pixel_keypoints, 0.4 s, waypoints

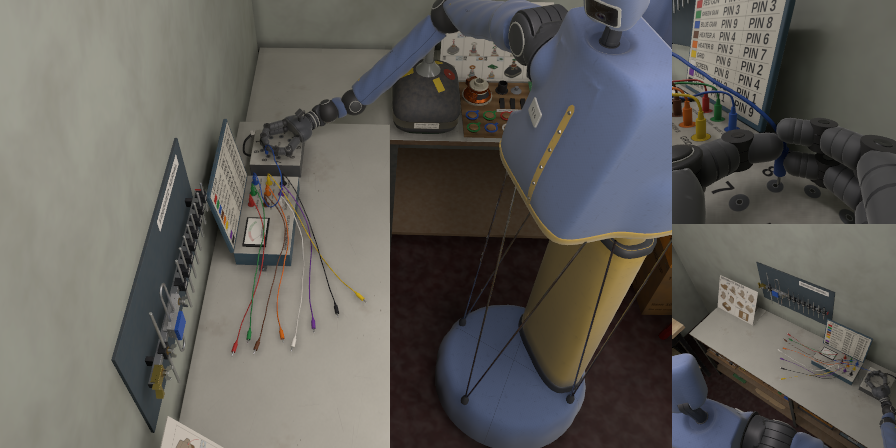R -233 -255 2285, -78 51 -36, -63 -65 43, 0, tips 0 -12 159, 15 3 160, -15 11 160. Base. Camera 2503, -2 -64 -77

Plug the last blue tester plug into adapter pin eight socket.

R459359500432387500428381500t500521485i500484489m500482489 B500500500
